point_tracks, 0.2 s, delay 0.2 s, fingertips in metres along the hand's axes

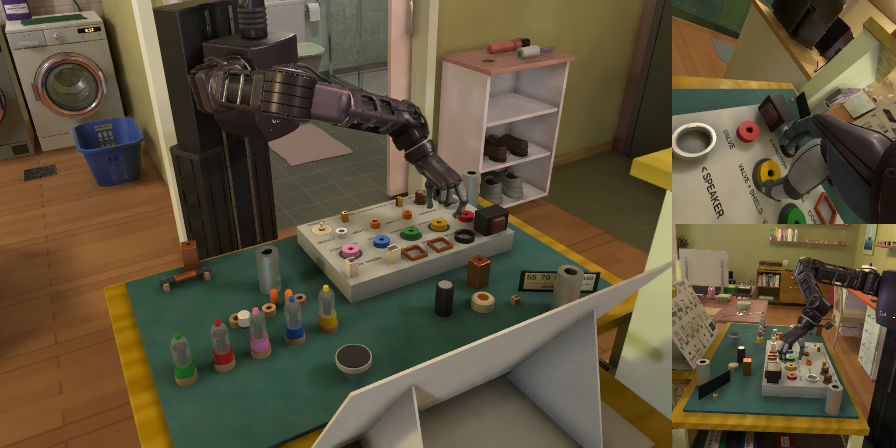R 223 -34 1158, 4 87 49, 81 26 -53, 49, tips 13 8 104, 20 70 105, 5 70 105, -8 34 56, -18 32 50. Base. Camera 640, -4 -87 -49
0: (446.2, 152.5, 1.099)
1: (427.8, 202.5, 1.176)
2: (458.2, 210.8, 1.140)
3 thumb: (0.013, 0.008, 0.104)
4 index: (0.020, 0.070, 0.105)
5 middle: (0.005, 0.070, 0.105)
6 ring: (-0.008, 0.034, 0.056)
7 little: (-0.018, 0.032, 0.050)
base: (0.000, 0.000, 0.000)

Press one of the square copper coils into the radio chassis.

0: (471.2, 173.0, 1.012)
1: (452.8, 224.1, 1.094)
2: (480.2, 237.6, 1.045)
3 thumb: (0.013, 0.009, 0.104)
7 little: (-0.018, 0.032, 0.051)
